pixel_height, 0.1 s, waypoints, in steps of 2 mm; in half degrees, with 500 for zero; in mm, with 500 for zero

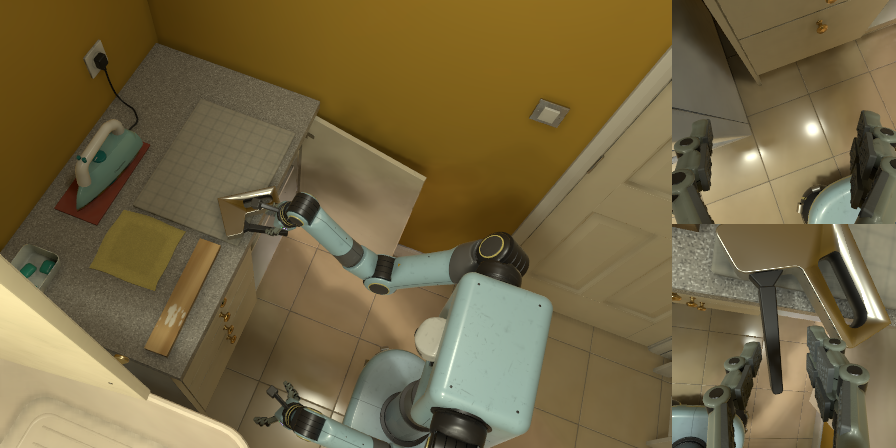R -60 1418 726, -37 89 28, 17 -23 96, 40. L -39 1681 273, -44 82 35, 68 5 73, 104. Camera 2403, 8 89 46, 100 -9 0

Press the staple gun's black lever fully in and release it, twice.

R261202496494470483500 L271402361500500500500
